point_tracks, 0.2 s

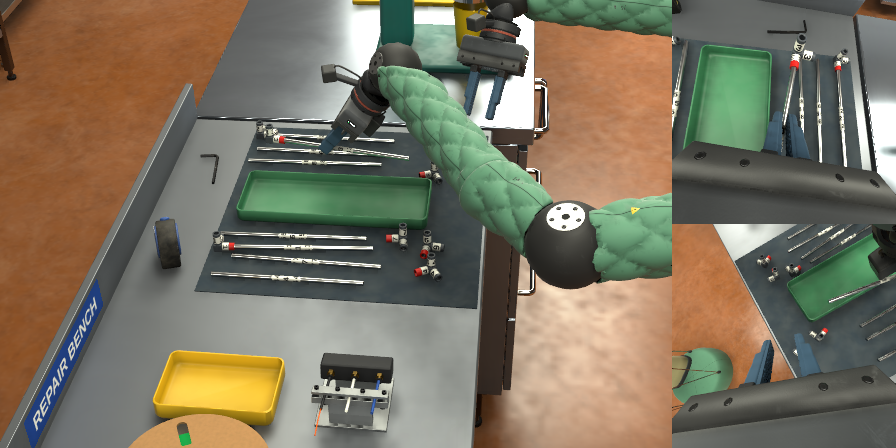R 247 -196 1862, -25 97 3, -89 -24 38, 30. L -14 -142 1921, -54 55 64, 31 -58 75, 7. Camera 1990, -5 -80 -60
0: (495.8, 41.5, 1.858)
1: (492.2, 112.3, 1.852)
2: (464.5, 106.5, 1.872)
10: (364.8, 101.3, 1.844)
11: (329.6, 139.0, 1.932)
12: (324.8, 147.0, 1.911)

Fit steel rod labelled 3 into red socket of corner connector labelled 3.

0: (495.7, 41.4, 1.858)
1: (492.1, 112.2, 1.852)
2: (464.5, 106.4, 1.872)
10: (356.1, 100.8, 1.871)
11: (318.7, 142.5, 1.947)
12: (316.9, 148.6, 1.931)
